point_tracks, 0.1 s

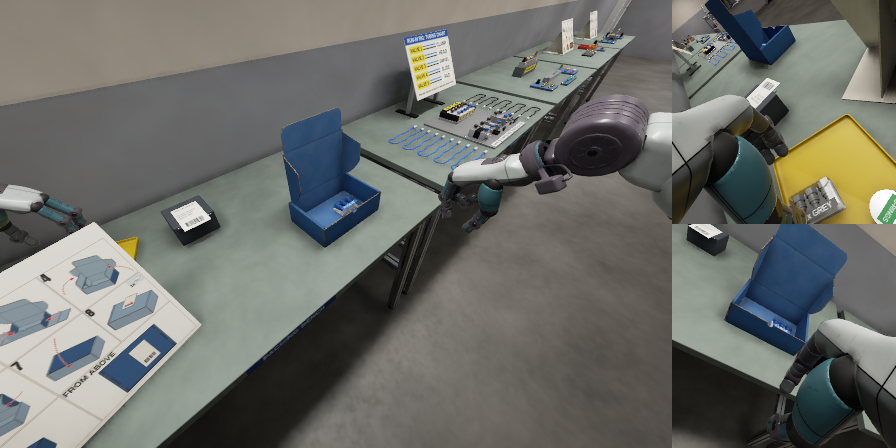R 267 -12 550, 0 72 69, -60 -55 58, 16, tips 21 33 153, 23 83 155, 9 55 93. L -703 28 625, 1 71 71, -92 27 -27, 66, tips 21 -15 153, 30 -101 155, 5 -101 154. Base. Camera 586, 0 -72 -70
0: (479.3, 169.4, 0.467)
1: (465.0, 221.8, 0.540)
2: (450.5, 212.9, 0.560)
3: (0.021, 0.033, 0.153)
4: (0.023, 0.083, 0.155)
5: (0.009, 0.055, 0.093)
10: (5.9, 196.3, 0.540)
11: (29.0, 239.3, 0.613)
12: (71.7, 229.5, 0.636)
13: (0.021, -0.015, 0.153)
14: (0.030, -0.101, 0.155)
15: (0.005, -0.101, 0.154)
base: (0.000, 0.000, 0.000)

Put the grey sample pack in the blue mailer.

0: (478.9, 169.4, 0.467)
1: (464.7, 221.7, 0.540)
2: (450.3, 212.9, 0.560)
3: (0.022, 0.033, 0.153)
5: (0.009, 0.054, 0.092)
10: (9.7, 199.6, 0.547)
11: (31.9, 241.9, 0.620)
12: (74.1, 232.0, 0.643)
15: (0.005, -0.102, 0.154)
